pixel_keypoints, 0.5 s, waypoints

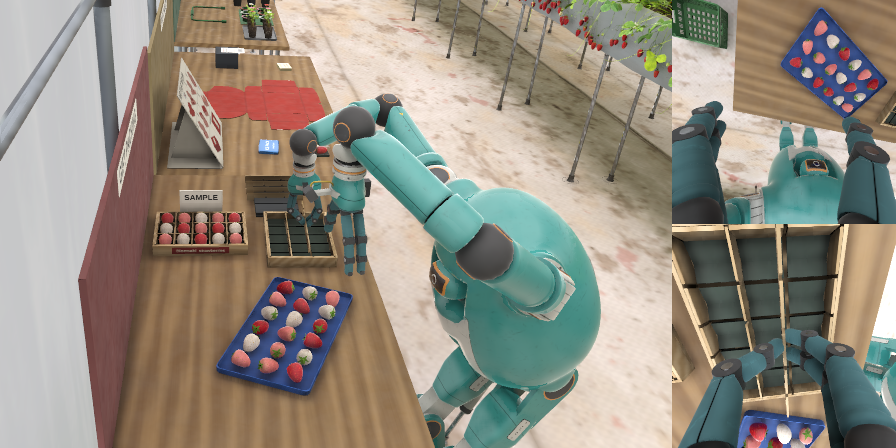R -85 -11 1929, 0 86 51, 99 -6 11, 0, tips 0 -7 145, 12 7 146, -12 7 146. L 10 39 1289, -9 86 50, -32 -49 81, 126, tips 0 75 145, 12 -74 147, -12 -74 147. Camera 1027, 8 -86 -50

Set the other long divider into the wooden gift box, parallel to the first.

R469438501467496501474495501t500515493i500489495m500488495 L511444500492501500518562500
